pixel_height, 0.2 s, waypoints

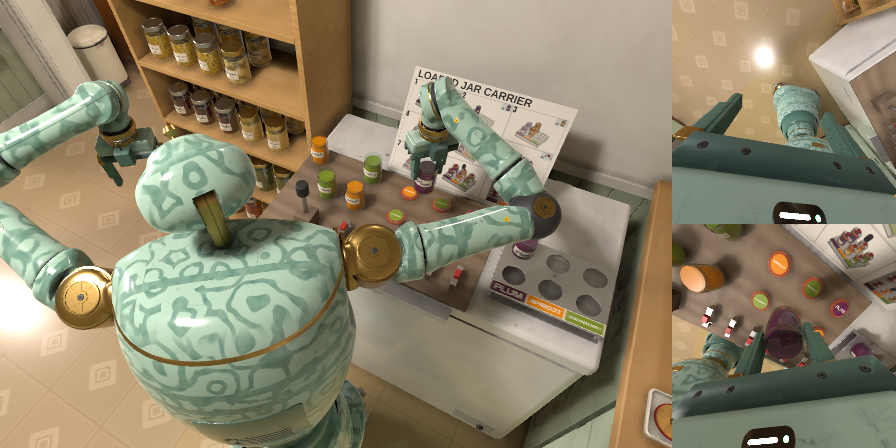R 185 771 725, 0 100 1, 96 0 28, 52. L -468 720 685, 0 100 0, 99 0 15, 110. Base. Camera 968, -3 80 60, 100 4 0

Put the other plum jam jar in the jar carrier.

R443183191499500500486 L144176248500500500500 B500500500
